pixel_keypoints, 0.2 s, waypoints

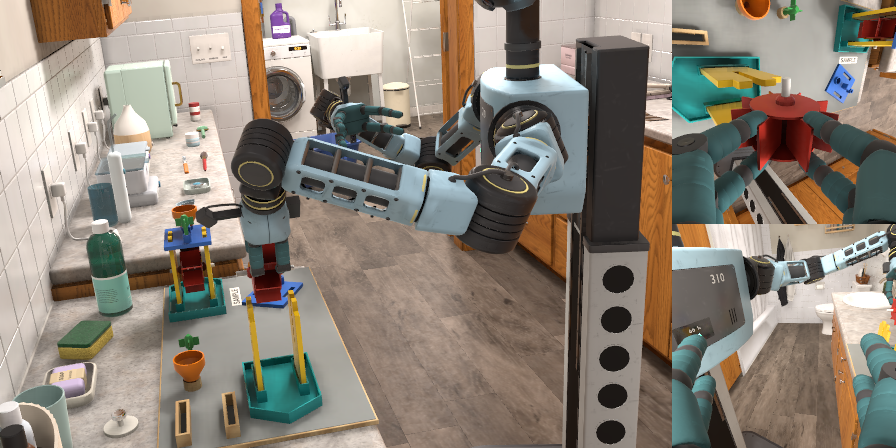R 71 -196 1571, 40 34 -85, -91 26 -33, 112, tips 19 -66 131, 19 66 131, -19 66 131, -19 -66 131. L -104 48 1114, -6 61 79, -22 -78 59, 25, tips 19 21 130, 19 -20 130, -19 -21 130, -19 20 130. Camera 644, -8 -94 -33

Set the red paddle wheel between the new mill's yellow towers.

R509339500560348500504369500 L431504506432565501435589509t500490497i500518493m500518493r500482493
